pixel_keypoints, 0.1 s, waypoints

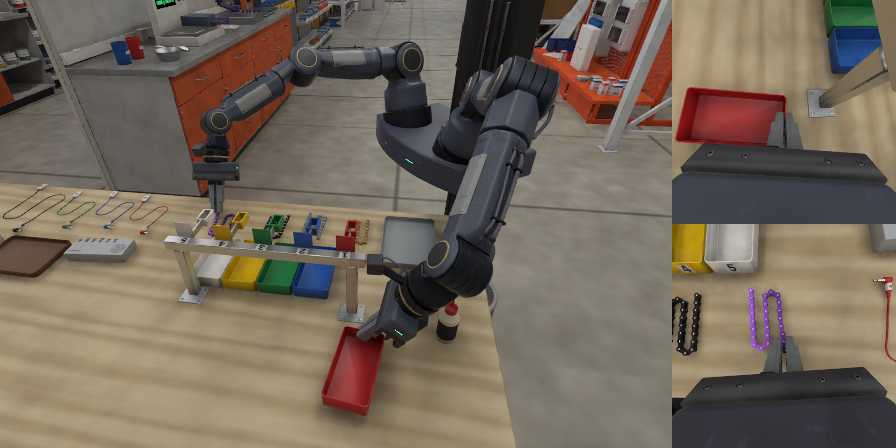R -317 -42 1020, -2 99 10, -100 -3 8, 5. L 52 188 669, -53 58 62, 29 -57 77, 2. Camera 580, -2 -81 -59

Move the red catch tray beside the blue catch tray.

R386378458384449451378449453 L594582452546629454544640460
